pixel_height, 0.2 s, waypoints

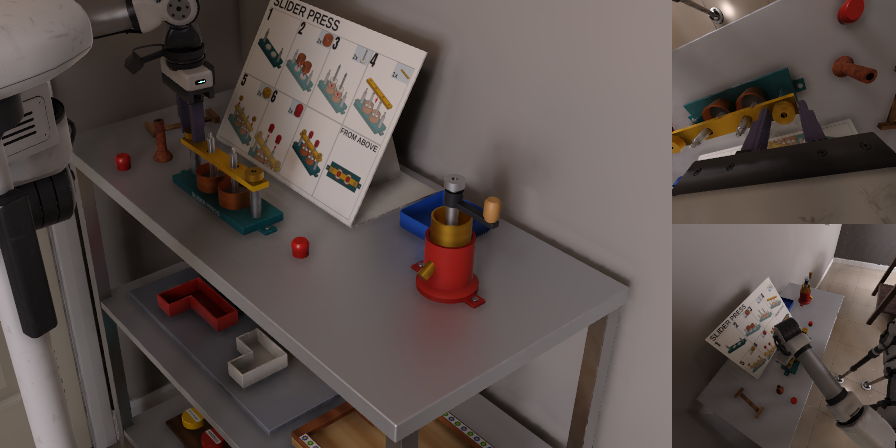R -251 647 1378, 1 100 -1, -53 1 85, 38. Base. Camera 745, 0 52 85, 100 1 0

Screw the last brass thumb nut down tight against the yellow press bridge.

R192129098500474501500 B500500500
